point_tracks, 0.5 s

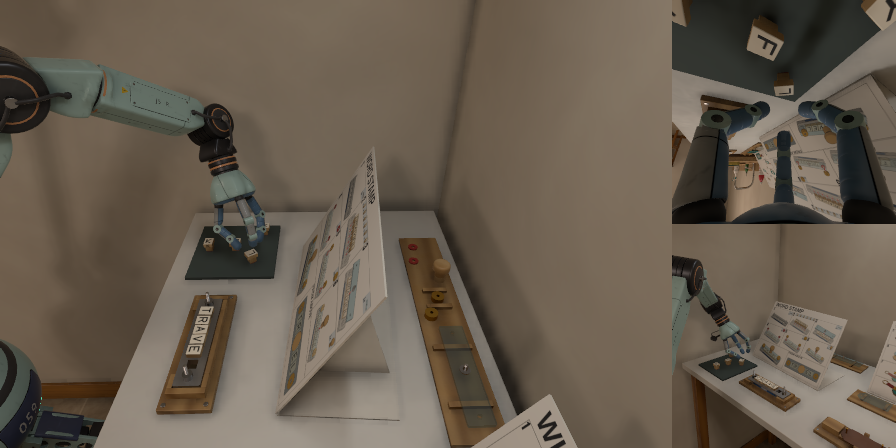R -187 34 897, 30 95 13, 95 -29 -10, 38, tips 0 -27 147, 24 14 147, -23 13 147. Base. Camera 618, 1 -82 -58
0: (229.6, 185.2, 0.882)
1: (235.4, 242.5, 0.900)
2: (260.7, 234.9, 0.894)
3: (0.000, -0.027, 0.147)
4: (0.024, 0.014, 0.147)
5: (-0.023, 0.013, 0.147)
base: (0.000, 0.000, 0.000)

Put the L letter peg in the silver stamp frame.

0: (227.1, 187.7, 0.887)
1: (235.8, 244.9, 0.898)
2: (261.3, 235.0, 0.900)
5: (-0.024, 0.013, 0.147)
